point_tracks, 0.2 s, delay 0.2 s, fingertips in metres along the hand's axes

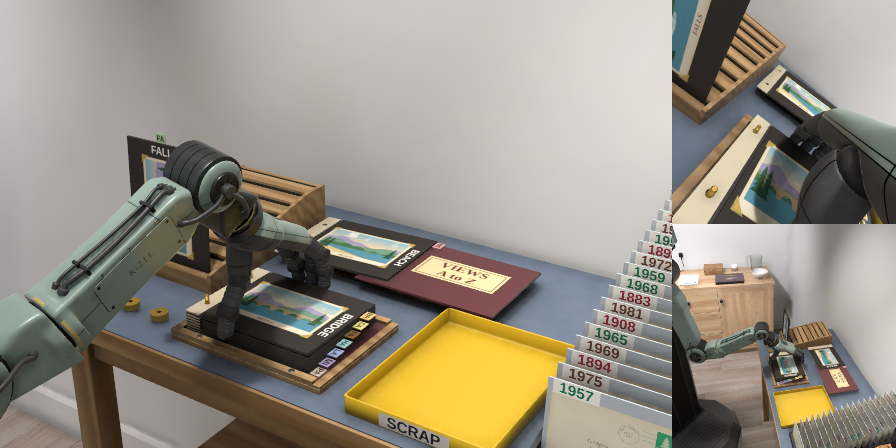R -91 107 1306, 2 91 42, 56 -36 74, 115, tips 21 -26 140, 27 139 141, 5 138 142, -16 138 139. Base. Camera 666, -2 -91 -41
0: (261.1, 221.6, 1.255)
1: (233.7, 325.9, 1.256)
2: (296.3, 282.8, 1.356)
3 thumb: (0.021, -0.026, 0.140)
4 index: (0.027, 0.139, 0.141)
5 middle: (0.005, 0.138, 0.142)
6 ring: (-0.016, 0.138, 0.139)
base: (0.000, 0.000, 0.000)

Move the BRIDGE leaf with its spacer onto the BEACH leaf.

0: (261.0, 213.8, 1.252)
1: (233.4, 318.3, 1.252)
2: (296.3, 275.8, 1.353)
3 thumb: (0.018, -0.022, 0.142)
4 index: (0.027, 0.131, 0.145)
5 middle: (0.005, 0.132, 0.144)
6 ring: (-0.016, 0.136, 0.140)
